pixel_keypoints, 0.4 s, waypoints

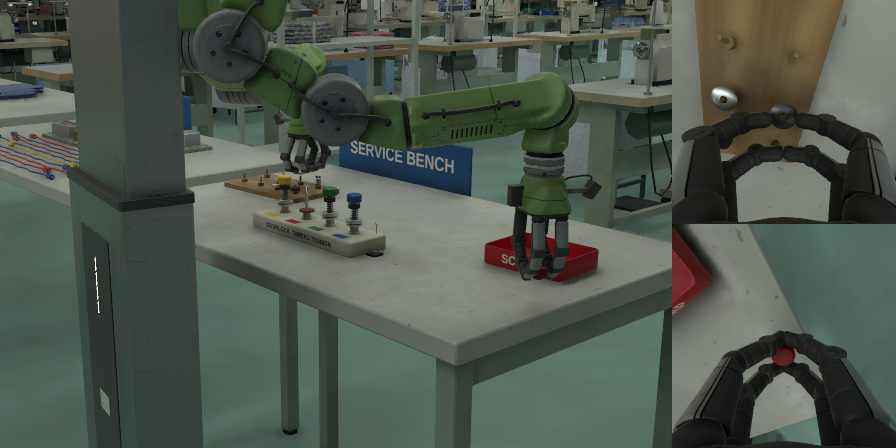R 306 70 1455, 0 97 25, 23 24 -94, 0, tips 19 -3 146, 18 4 146, -18 3 146, -18 -4 146. L -67 -117 2230, 1 97 26, 58 -21 79, 22, tips 18 18 132, 18 -20 132, -18 -7 126, -18 7 126. Base. Camera 1313, 0 -97 -25

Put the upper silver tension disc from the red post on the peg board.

R704453500697565500702571500t499506497i500491496m500491496r500509496 L471352500475426497468430503t500489493i500515493m500500500r500499500 B500500500
